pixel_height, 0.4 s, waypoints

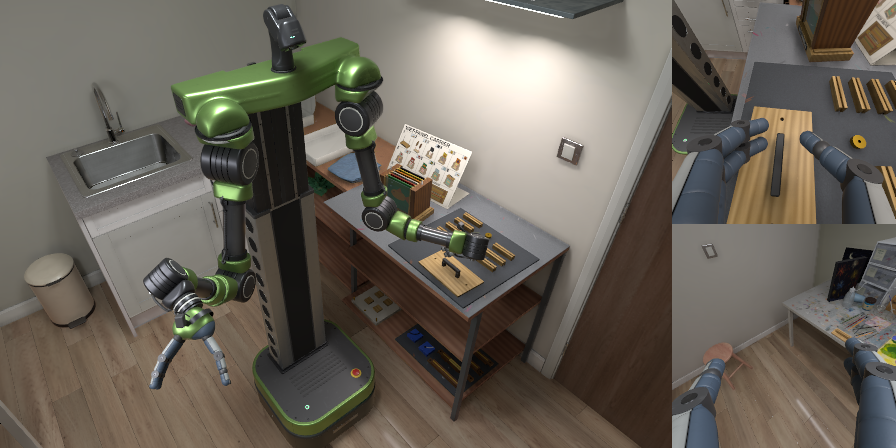R -341 874 573, 3 50 -86, -100 0 -3, 126, tips 0 -75 146, 12 74 147, -12 74 147. L 390 1204 1331, -39 70 60, 84 1 54, 34, tips 0 26 145, 12 -25 146, -12 -25 147. Base. Camera 1331, -2 63 78, 100 4 0

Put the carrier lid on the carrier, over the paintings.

R190379457500500500500i500500500m500500500 L453257092500501499501t500500500i500500500m500500500 B500500500
